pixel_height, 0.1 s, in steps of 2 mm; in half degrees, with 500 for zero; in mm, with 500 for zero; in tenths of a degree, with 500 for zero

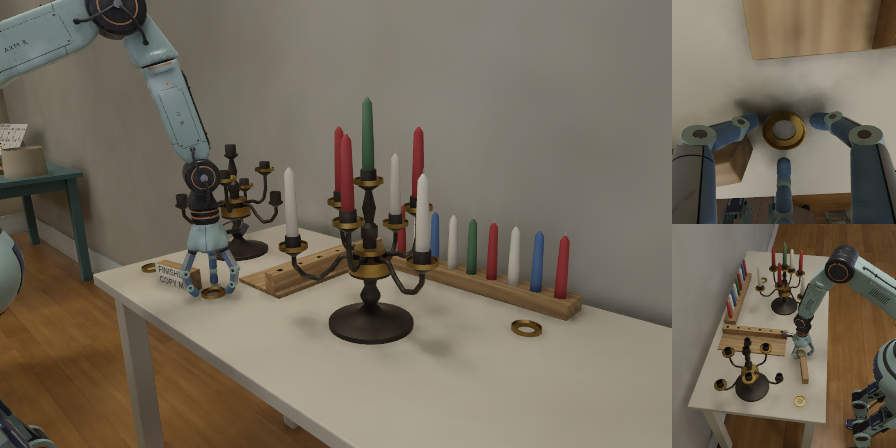R -292 430 1078, 0 100 0, 16 0 -99, 67, tips 0 -41 147, 36 21 147, -36 20 146. Base. Camera 1172, -1 26 96, 100 3 0

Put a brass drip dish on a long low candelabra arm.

R212286369500500500501t500500500i500500500m500500500
